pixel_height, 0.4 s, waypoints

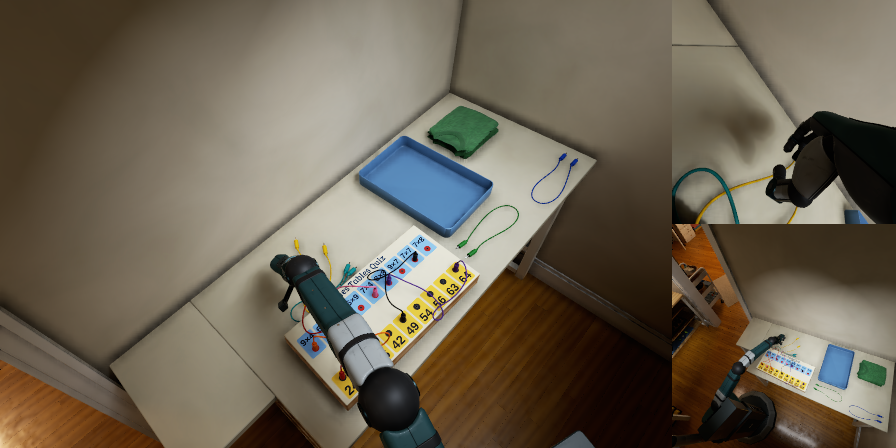R -202 1026 608, 15 97 17, -71 -2 70, 13, tips 17 28 107, 17 67 108, 7 44 75. Base. Camera 1098, -6 79 61, 100 8 0

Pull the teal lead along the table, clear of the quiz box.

R293296056504522528499t501500500i500498501m500500500 B500500500
